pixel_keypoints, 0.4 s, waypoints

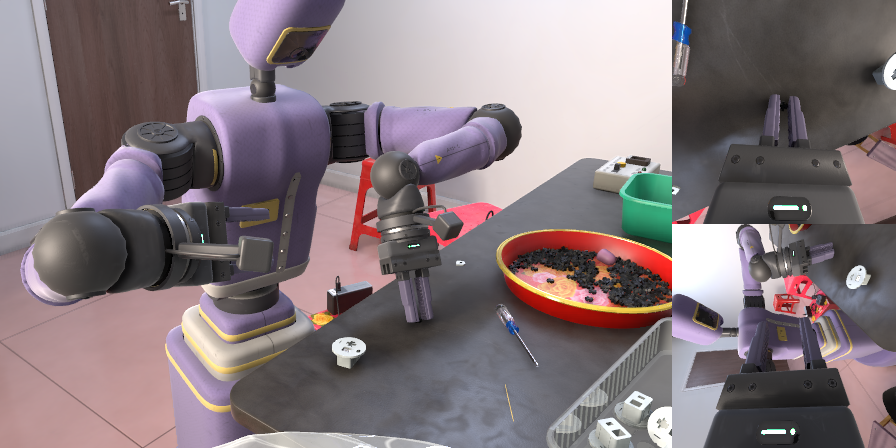R -76 14 586, 62 -4 78, 10 100 -2, 34. L 106 112 779, 16 98 -11, -94 12 -31, 9. Camera 1152, 1 -93 -38

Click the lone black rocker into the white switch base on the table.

R314534500418478500423562500 L563480490571622491588616490
